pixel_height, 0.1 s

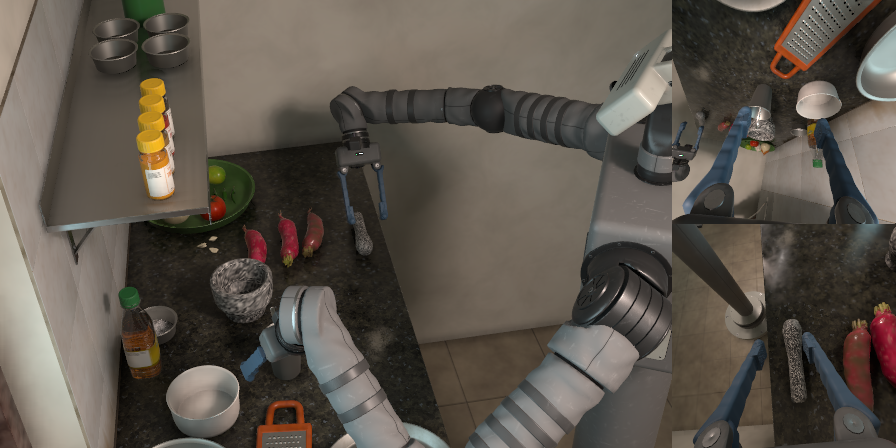R 13 1192 1621, 11 78 -62, -99 0 -17, 58. L -148 1067 1056, -27 83 49, -88 0 -48, 100. Camera 1263, -3 60 80, 100 5 0

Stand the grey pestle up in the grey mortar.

R363213064512503502500
